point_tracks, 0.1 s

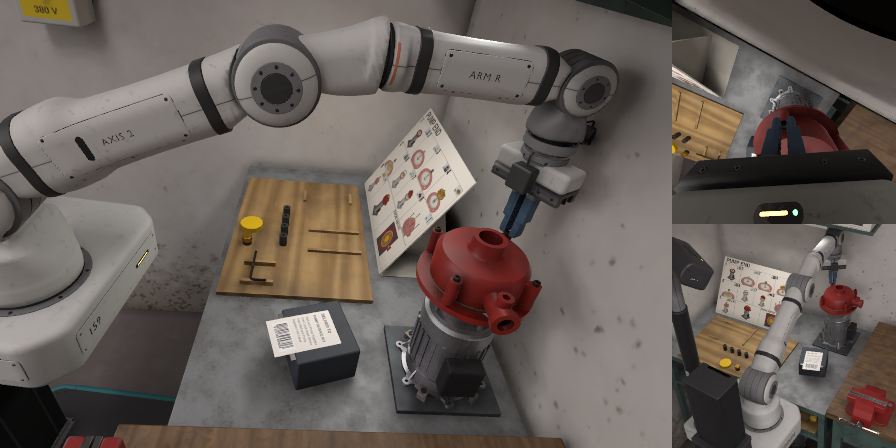R 278 4 642, -11 81 58, 54 54 -65, 8. Base. Camera 637, 11 -81 -58
0: (542.2, 156.6, 0.573)
1: (504.3, 220.7, 0.651)
2: (518.7, 230.2, 0.633)
base: (0.000, 0.000, 0.000)

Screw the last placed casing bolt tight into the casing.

0: (543.9, 157.9, 0.571)
1: (509.7, 222.9, 0.648)
2: (515.8, 230.6, 0.632)
